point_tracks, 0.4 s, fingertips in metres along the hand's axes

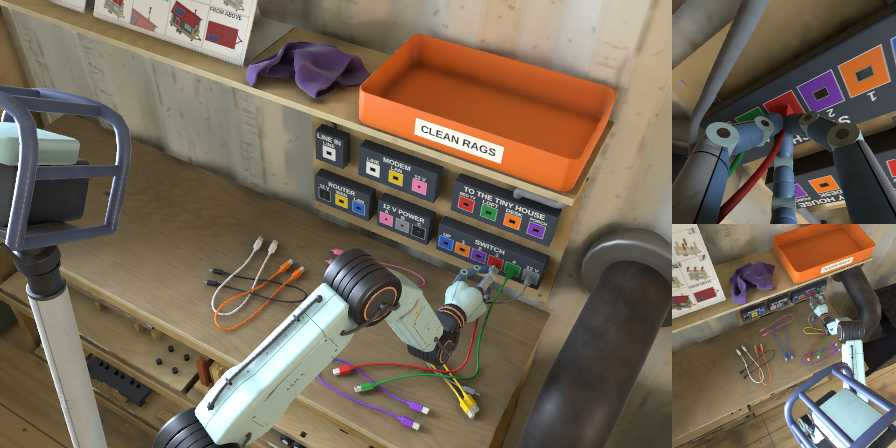R 346 111 1543, 60 -55 58, -38 -84 -39, 3, tips 0 -9 147, 7 4 145, -10 5 147. Base. Camera 1298, 0 -72 -70
0: (460.9, 304.2, 1.474)
1: (488.5, 275.7, 1.548)
2: (485.6, 267.6, 1.539)
3 thumb: (0.000, -0.009, 0.147)
4 index: (0.007, 0.004, 0.145)
5 middle: (-0.010, 0.005, 0.147)
base: (0.000, 0.000, 0.000)

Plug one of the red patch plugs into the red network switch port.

0: (461.0, 304.7, 1.473)
1: (489.4, 278.5, 1.549)
2: (484.8, 265.8, 1.535)
3 thumb: (0.000, -0.021, 0.147)
4 index: (0.018, 0.010, 0.146)
5 middle: (-0.018, 0.010, 0.147)
base: (0.001, 0.000, 0.001)
